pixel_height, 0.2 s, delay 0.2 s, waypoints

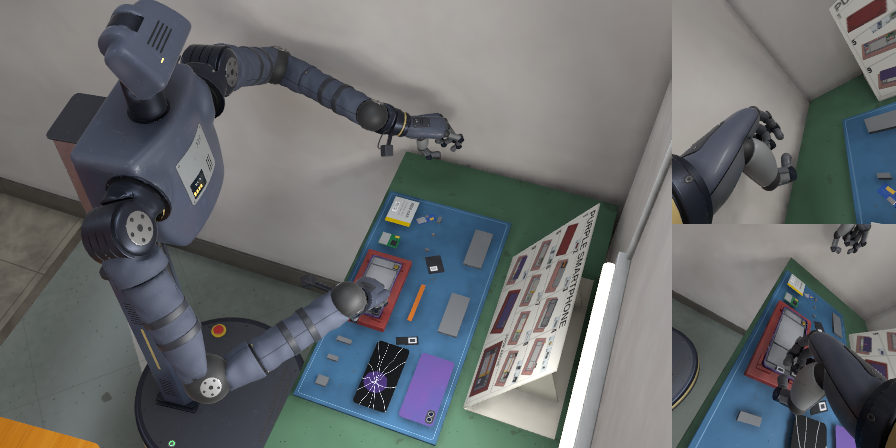R -12 1505 968, -4 100 0, 46 2 89, 6, tips 17 31 106, 18 62 108, 6 43 73, -9 40 65, -22 40 58. L 207 1398 1345, 45 89 3, -89 45 0, 13, tips 17 -27 106, 17 -66 108, 7 -44 74, -10 -40 66, -22 -39 60. Camera 1548, -4 78 63, 100 5 0

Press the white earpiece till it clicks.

R359312045499500496501t500500500i499500500m500500500r500500501l501499501 L446153150500500500499t500499500i500500500m500500500r500500500l500500500
